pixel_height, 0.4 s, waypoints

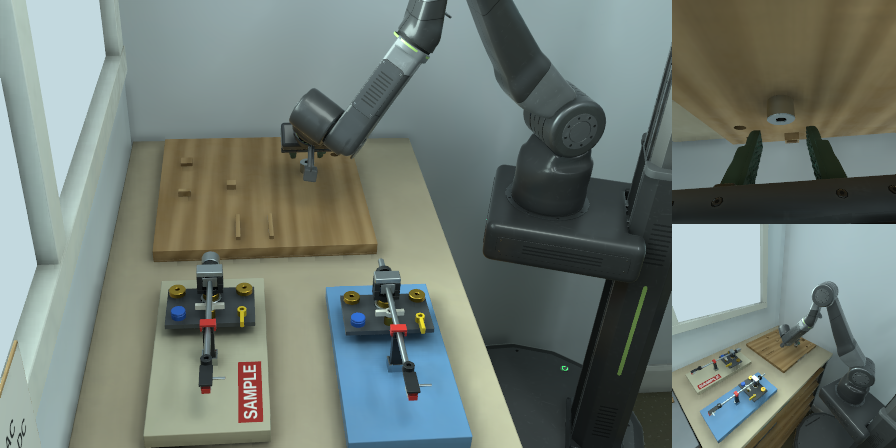R -28 817 1494, -8 71 70, -99 0 -11, 43. Base. Camera 888, 2 55 83, 100 -4 0

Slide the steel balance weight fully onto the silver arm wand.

R306162043501499500500 B500500500
